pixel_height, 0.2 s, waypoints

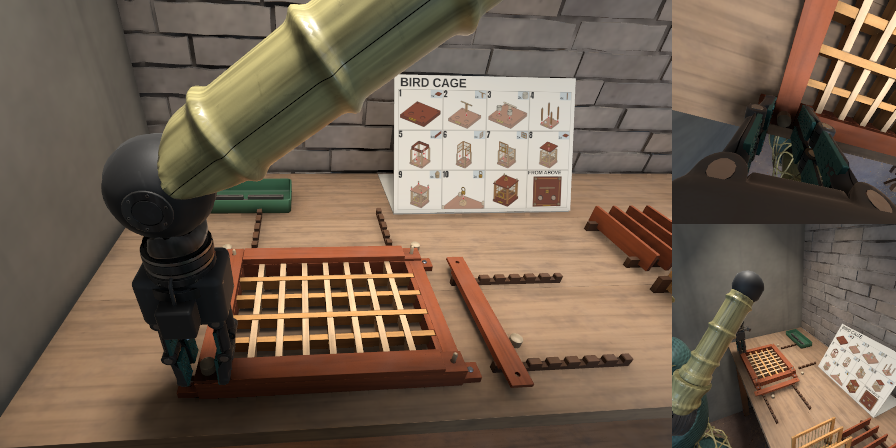R -138 388 274, 0 100 0, 100 0 8, 32. Camera 450, 2 57 82, 100 -4 0

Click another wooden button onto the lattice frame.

R204340078500500500500
